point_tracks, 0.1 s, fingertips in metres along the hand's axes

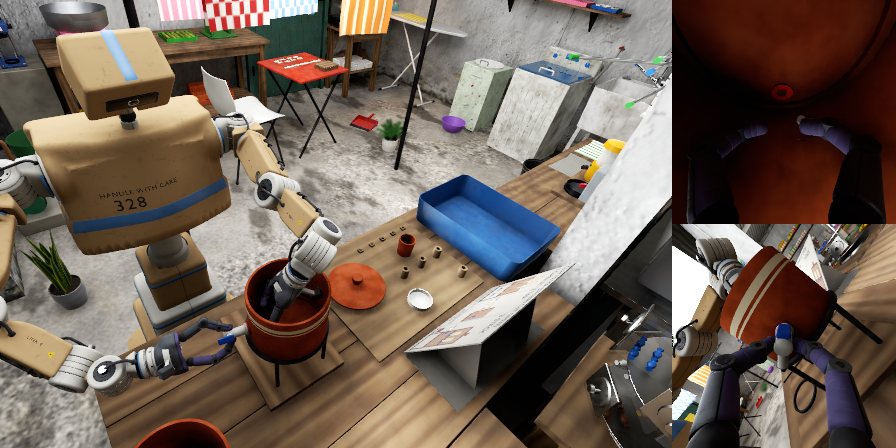R -240 248 799, 91 -26 32, 20 96 21, 14, tips 0 -16 145, 0 15 145. L -175 215 840, -57 67 48, 14 66 -74, 32, tips 0 24 129, 0 -25 131. Base. Camera 907, 9 -75 -65
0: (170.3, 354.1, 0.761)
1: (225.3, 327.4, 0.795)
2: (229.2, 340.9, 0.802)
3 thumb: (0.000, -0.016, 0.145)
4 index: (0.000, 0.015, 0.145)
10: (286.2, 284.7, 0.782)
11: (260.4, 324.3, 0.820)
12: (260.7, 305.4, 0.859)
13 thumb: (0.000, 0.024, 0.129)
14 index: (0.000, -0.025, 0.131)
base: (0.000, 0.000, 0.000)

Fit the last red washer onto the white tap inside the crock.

0: (173.4, 352.6, 0.763)
1: (228.9, 328.6, 0.799)
2: (231.2, 336.6, 0.804)
3 thumb: (0.000, 0.010, 0.131)
4 index: (0.000, -0.023, 0.123)
10: (286.5, 285.7, 0.784)
11: (260.8, 325.2, 0.823)
12: (261.0, 306.0, 0.862)
13 thumb: (0.000, 0.025, 0.130)
